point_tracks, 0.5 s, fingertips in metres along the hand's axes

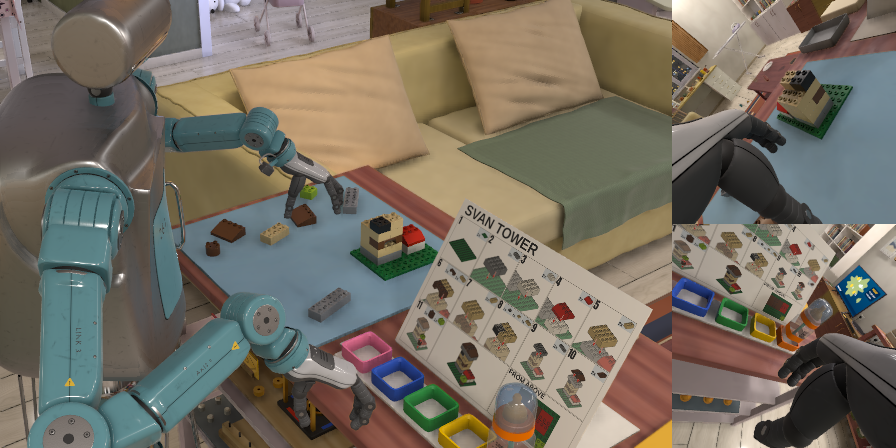R -9 282 1317, -1 87 50, 100 -4 7, 57, tips 15 10 124, 21 83 125, 4 83 125. L -51 -30 1945, 0 87 50, -98 11 -19, 92, tips 15 7 124, 21 -100 126, 4 -100 125. Base. Camera 1852, 1 -87 -50
0: (329.3, 351.0, 1.257)
1: (302.6, 417.8, 1.314)
2: (355.5, 415.1, 1.320)
3 thumb: (0.015, 0.010, 0.124)
4 index: (0.021, 0.083, 0.125)
5 middle: (0.004, 0.083, 0.125)
10: (310.5, 158.9, 1.885)
11: (285.8, 212.0, 1.935)
12: (336.8, 206.2, 1.956)
13 thumb: (0.015, 0.007, 0.124)
14 index: (0.021, -0.100, 0.126)
15 middle: (0.004, -0.100, 0.125)
base: (0.000, 0.000, 0.000)

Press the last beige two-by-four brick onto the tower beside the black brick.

0: (329.2, 351.1, 1.257)
1: (302.5, 418.0, 1.314)
2: (355.5, 415.2, 1.320)
10: (288.7, 165.1, 1.916)
11: (268.2, 221.7, 1.948)
12: (311.2, 207.2, 2.004)
13 thumb: (0.015, 0.007, 0.125)
